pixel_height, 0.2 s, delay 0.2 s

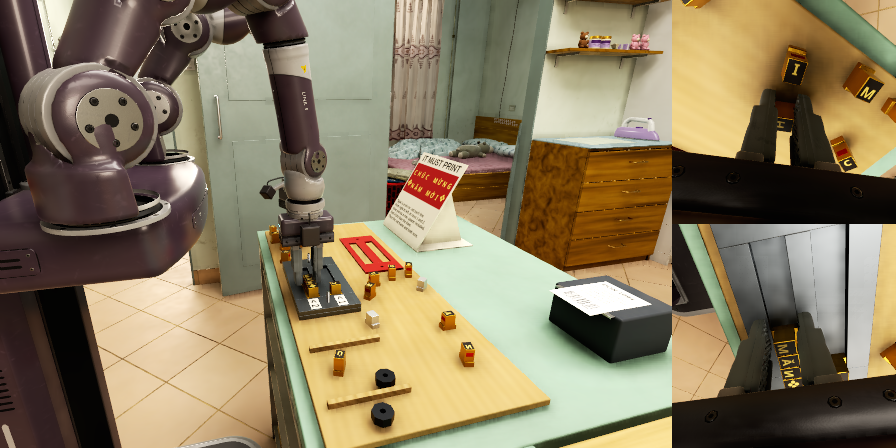R -55 331 661, 0 100 -1, 96 0 27, 26. L -96 339 888, -1 100 -1, -61 0 80, 17. Base. Camera 375, 0 32 95, 100 0 0

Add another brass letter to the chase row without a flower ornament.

R307264070500497500506 L297226067500507500483 B500500500
